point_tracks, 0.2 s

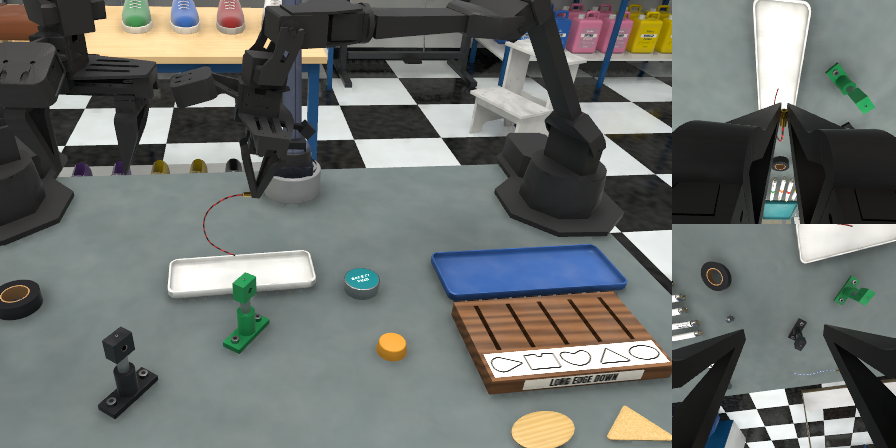R -250 -62 588, -5 85 53, 100 2 5, 66. L -104 -45 736, -22 85 47, 21 52 -83, 5. Camera 514, 5 -84 -54
0: (65.4, 43.1, 0.524)
1: (45.8, 161.2, 0.585)
2: (132.1, 163.5, 0.590)
10: (269.3, 97.4, 0.679)
11: (254.2, 191.9, 0.725)
12: (252.4, 182.9, 0.746)

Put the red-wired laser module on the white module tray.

0: (65.0, 43.1, 0.524)
1: (45.8, 161.3, 0.585)
2: (132.0, 163.5, 0.590)
10: (271.1, 112.0, 0.690)
11: (256.4, 203.1, 0.739)
12: (254.9, 195.5, 0.756)
